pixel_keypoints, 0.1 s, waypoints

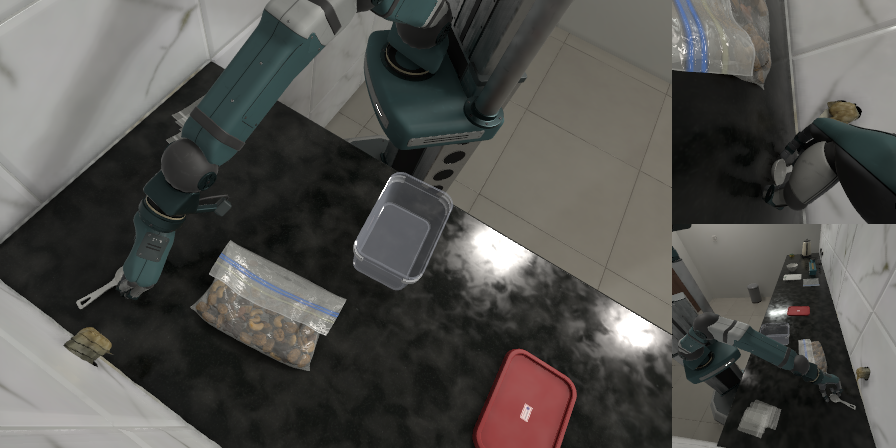R -338 82 703, -64 28 71, -10 89 -44, 27, tips 15 17 124, 15 76 125, 6 43 74. Camera 717, 11 -43 -90

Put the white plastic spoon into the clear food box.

R320547497300555495293588500t501505500i500494500m500500499
